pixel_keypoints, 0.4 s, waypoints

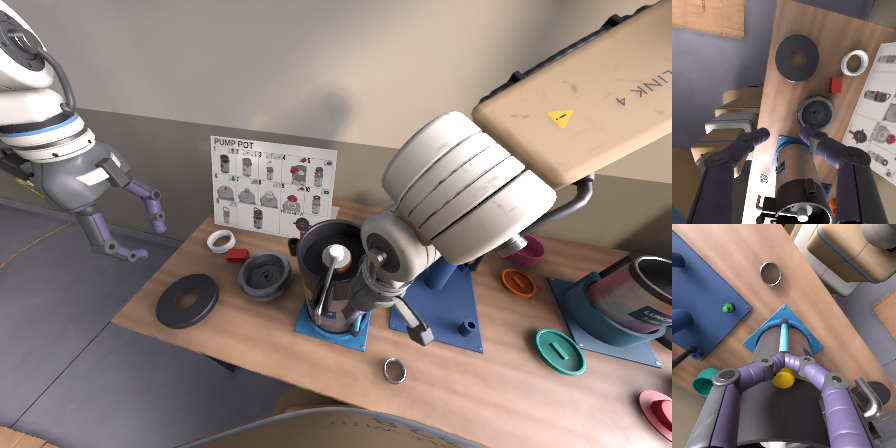R 52 149 399, -6 59 81, -87 36 -34, 0, tips 0 -4 140, 0 4 141. L -289 22 344, 0 69 73, 1 -73 69, 34, tips 0 26 146, 0 -25 147. Base. Camera 595, 0 -69 -73

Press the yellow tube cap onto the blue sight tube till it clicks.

R541583518531617513522625513t500512495i500477487 L251419503321501498303538507i500500500 B500500500
